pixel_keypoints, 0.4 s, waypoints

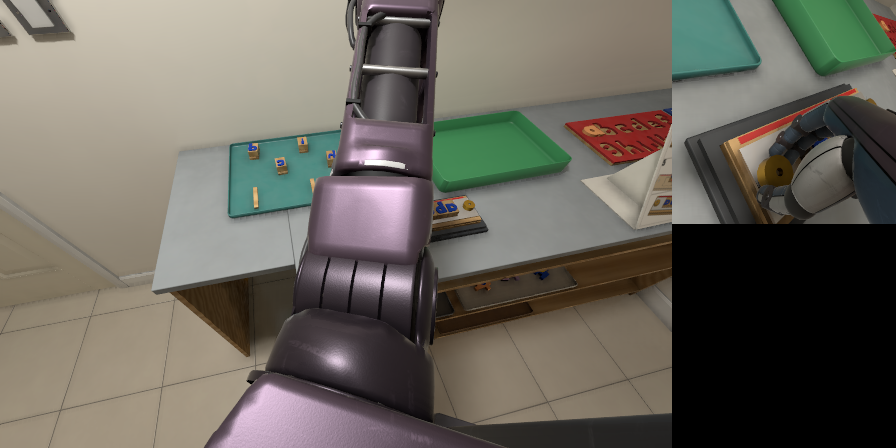R 119 -16 685, -7 64 76, 77 -45 45, 24, tips 12 21 105, 20 57 106, 5 58 105, -8 33 56, -18 33 50. Base. Head -74 53. Camera 592, 0 -60 -80

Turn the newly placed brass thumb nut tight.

R559435497543490509552487491t502518494i498490497m499492496r500500498l501501498 B500500500
